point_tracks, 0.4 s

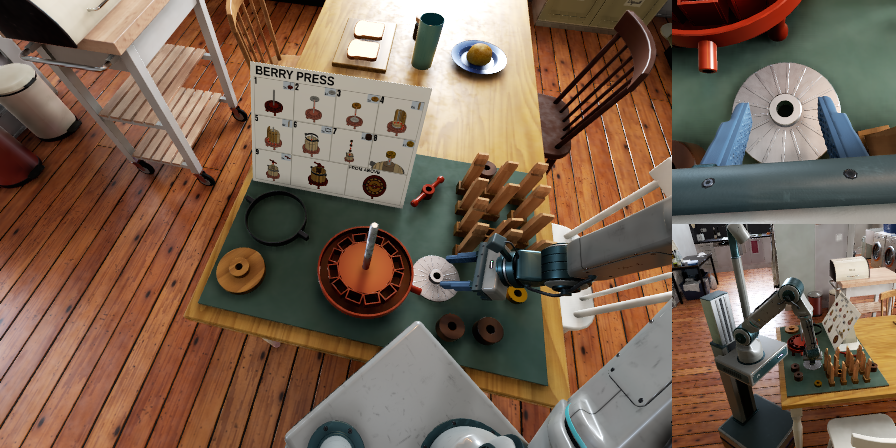R 256 108 733, -63 15 76, 35 -82 45, 54. Base. Head 52 61. Camera 763, 0 -49 -87
0: (503.2, 269.1, 0.641)
1: (445.3, 286.0, 0.716)
2: (451.9, 256.8, 0.749)
base: (0.000, 0.000, 0.000)
head: (0.911, 1.062)

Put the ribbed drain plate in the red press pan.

0: (486.6, 271.6, 0.673)
1: (433.0, 287.9, 0.748)
2: (439.7, 259.9, 0.782)
